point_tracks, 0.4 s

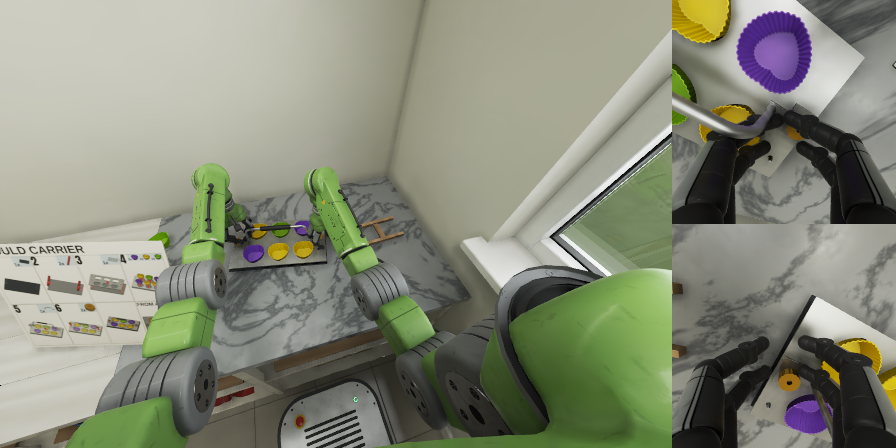R -37 56 790, 0 65 76, -83 42 -36, 30, tips 18 -23 146, 18 23 147, -18 23 147, -18 -23 146. L -337 46 795, 1 66 75, -80 45 -39, 0, tips 22 6 141, 18 -8 142, -18 -23 146, -18 23 146. Base. Head -17 49. Camera 674, 0 -66 -76
0: (322.9, 215.7, 0.699)
1: (330.4, 235.6, 0.799)
2: (318.3, 242.0, 0.781)
3: (0.018, -0.023, 0.146)
4: (0.018, 0.023, 0.147)
5: (-0.018, 0.023, 0.147)
6: (-0.018, -0.023, 0.146)
10: (227.5, 212.5, 0.705)
11: (237.2, 237.3, 0.791)
12: (242.7, 234.6, 0.799)
13: (0.022, 0.006, 0.141)
14: (0.018, -0.008, 0.142)
15: (-0.018, -0.023, 0.146)
16: (-0.018, 0.023, 0.146)
base: (0.000, 0.000, 0.000)
head: (-0.295, 0.853)

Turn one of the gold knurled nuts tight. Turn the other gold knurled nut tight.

0: (322.6, 215.7, 0.699)
1: (330.2, 235.6, 0.798)
2: (318.1, 242.0, 0.780)
4: (0.018, 0.024, 0.147)
5: (-0.018, 0.024, 0.146)
6: (-0.018, -0.023, 0.147)
10: (221.3, 210.3, 0.693)
11: (216.2, 244.1, 0.755)
12: (251.2, 225.0, 0.811)
13: (0.010, 0.059, 0.147)
14: (0.018, -0.066, 0.145)
